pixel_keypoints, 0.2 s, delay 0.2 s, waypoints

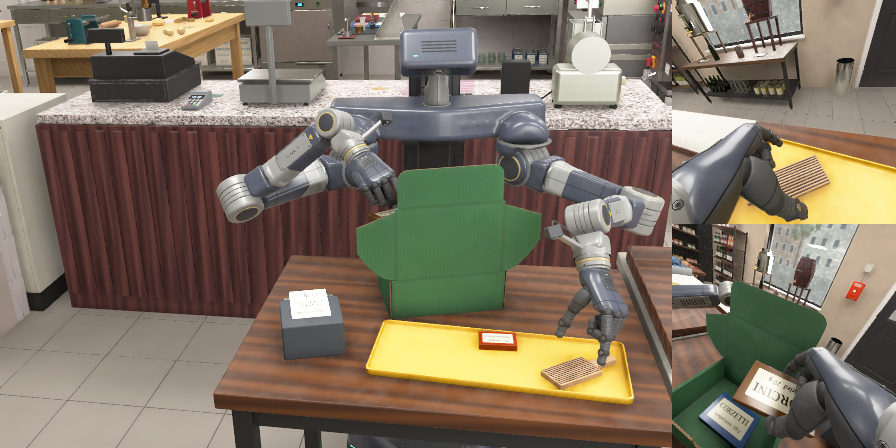R 133 -32 1530, 45 85 26, 26 15 -95, 42, tips 15 8 124, 16 85 125, 7 45 63, -10 43 56, -22 42 51. L 439 216 1294, -34 92 19, -43 -33 84, 61, tips 15 5 124, 15 -98 125, 6 -43 74, -10 -40 66, -21 -39 60. Base. Camera 775, -4 -92 -38

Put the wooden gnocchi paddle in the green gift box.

R578439510591508512598518523t501521498i502479498m500500500r500500500l501499501 L770587499726661501760696498i500500500m500500499r500500500l500500499 B500500500
